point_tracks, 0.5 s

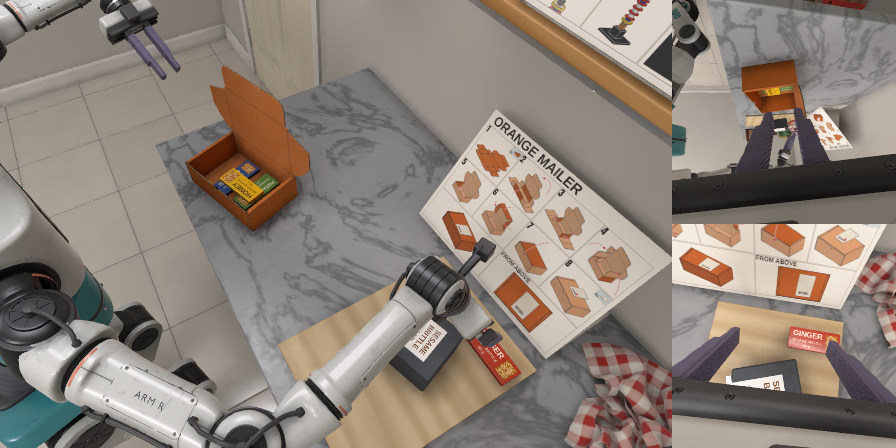R 243 153 820, 43 28 86, 51 70 -49, 127. L -412 -379 1105, 61 78 16, 67 -61 42, 30. Base. Camera 1694, 0 -57 -82
0: (454.6, 298.0, 0.717)
1: (442.7, 276.3, 0.856)
2: (495.9, 340.4, 0.784)
10: (134.5, 27.5, 1.086)
11: (175.9, 64.2, 1.115)
12: (159.1, 73.5, 1.094)
base: (0.000, 0.000, 0.000)

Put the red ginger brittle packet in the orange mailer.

0: (497.0, 328.0, 0.702)
1: (481.0, 300.3, 0.840)
2: (536.9, 369.4, 0.766)
